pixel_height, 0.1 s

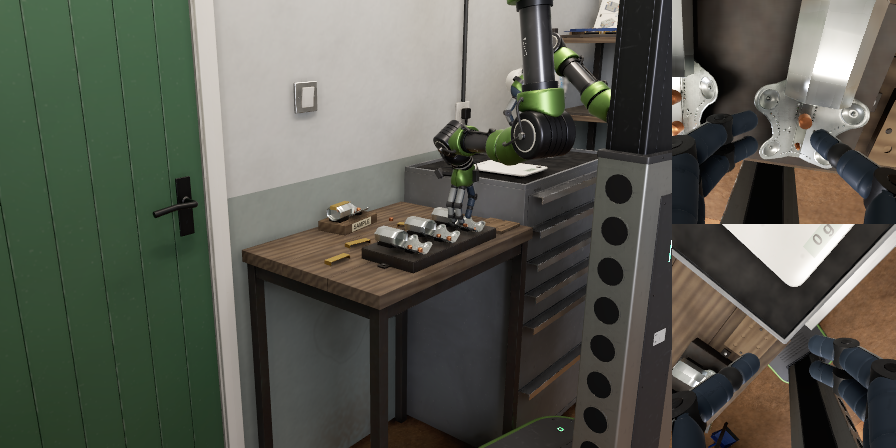R 559 273 1945, 0 100 0, 100 0 4, 39, tips 0 -29 145, 12 28 146, -12 28 146. L 341 485 1726, 1 100 0, 63 0 78, 42, tips 0 30 145, 12 -29 147, -12 -28 147. Base. Camera 558, -1 28 96, 100 2 0

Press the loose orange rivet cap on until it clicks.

R523126285500500500499t500500500i500499500m500499500 L460217068501492500501t500499500i500500500 B500500500
